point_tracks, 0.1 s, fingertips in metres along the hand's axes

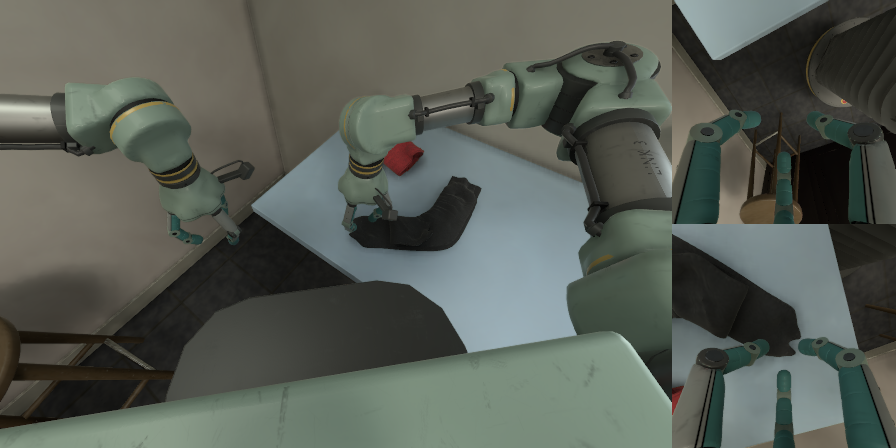R 52 -17 598, 0 56 83, -100 -4 3, 40, tips 0 -28 146, 24 13 147, -24 14 147. L -227 11 513, -1 56 83, 86 43 -28, 60, tips 0 38 147, 33 -19 147, -33 -19 147. Base. Head -8 56. Camera 1364, 0 -55 -83
0: (362.8, 178.1, 0.498)
1: (371.7, 215.9, 0.597)
2: (345.1, 214.9, 0.599)
3 thumb: (0.000, -0.028, 0.146)
4 index: (0.024, 0.013, 0.147)
5 middle: (-0.024, 0.014, 0.147)
10: (188.4, 186.9, 0.413)
11: (232.1, 238.1, 0.501)
12: (201.6, 219.8, 0.524)
13 thumb: (0.000, 0.038, 0.147)
14 index: (0.033, -0.019, 0.147)
15 middle: (-0.033, -0.019, 0.147)
base: (0.000, 0.000, 0.000)
head: (-0.141, 0.978)

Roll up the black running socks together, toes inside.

0: (359.2, 190.6, 0.523)
1: (368.4, 224.6, 0.623)
2: (342.7, 224.3, 0.623)
4 index: (0.025, 0.013, 0.147)
5 middle: (-0.024, 0.015, 0.146)
10: (188.4, 187.0, 0.413)
11: (232.1, 238.1, 0.501)
12: (201.6, 219.8, 0.524)
head: (-0.143, 0.978)
